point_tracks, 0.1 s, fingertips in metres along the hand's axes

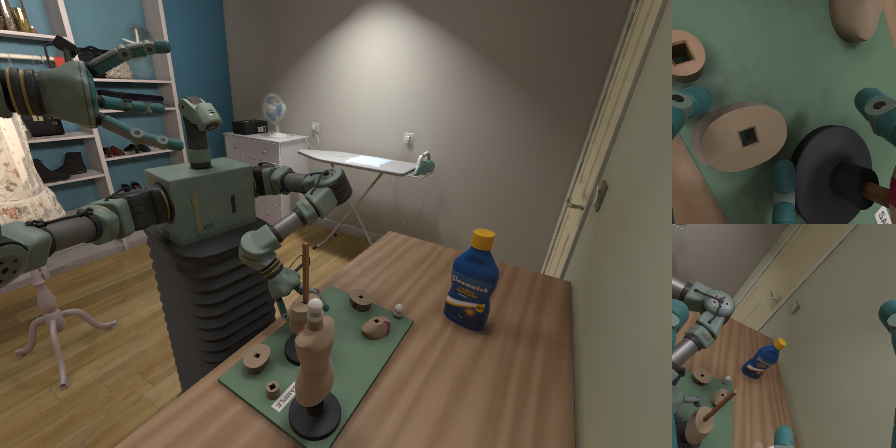R -283 -201 518, 81 -15 57, 59 15 -80, 142, tips 0 -82 147, 71 41 147, -71 41 147. L -79 250 894, 58 78 23, 74 -37 -56, 90, tips 0 65 147, 57 -33 147, -25 -14 147. Base. Camera 647, 3 -92 -40
0: (68.4, 94.4, 0.450)
1: (155.9, 107.5, 0.582)
2: (171.4, 91.4, 0.453)
3 thumb: (0.000, -0.082, 0.147)
4 index: (0.071, 0.041, 0.147)
5 middle: (-0.071, 0.041, 0.147)
10: (281.1, 279.8, 0.867)
11: (321.0, 306.9, 0.864)
12: (294.3, 315.4, 0.925)
13 thumb: (0.000, 0.065, 0.147)
14 index: (0.057, -0.033, 0.147)
15 middle: (-0.025, -0.014, 0.147)
base: (0.000, 0.000, 0.000)

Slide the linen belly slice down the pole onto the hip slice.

0: (68.4, 94.3, 0.450)
1: (155.9, 107.4, 0.582)
2: (171.4, 91.3, 0.454)
10: (280.9, 282.6, 0.871)
11: (320.4, 309.7, 0.868)
12: (294.1, 317.8, 0.929)
14 index: (0.056, -0.032, 0.147)
15 middle: (-0.024, -0.014, 0.147)
